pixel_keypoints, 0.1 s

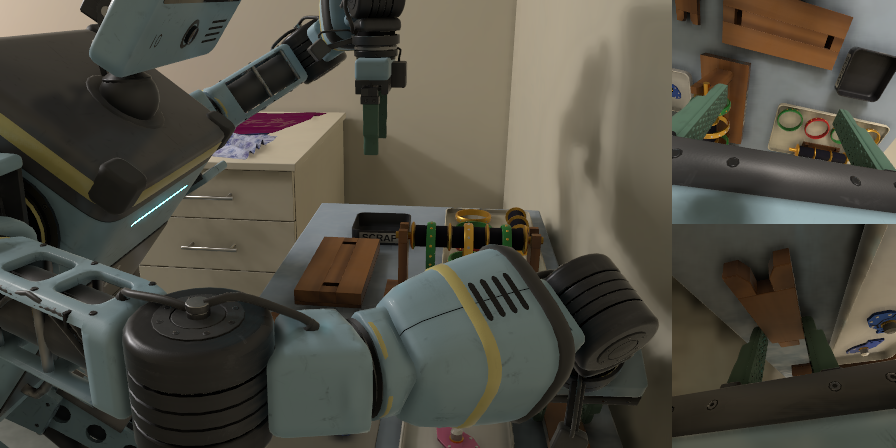R 236 194 691, 14 59 79, -99 1 17, 37. L 60 -131 1004, 2 95 33, 17 -32 93, 110. Base. Camera 431, -2 -95 -33

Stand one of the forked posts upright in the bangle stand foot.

R741683495747761497701758494 L539250500 B500500500
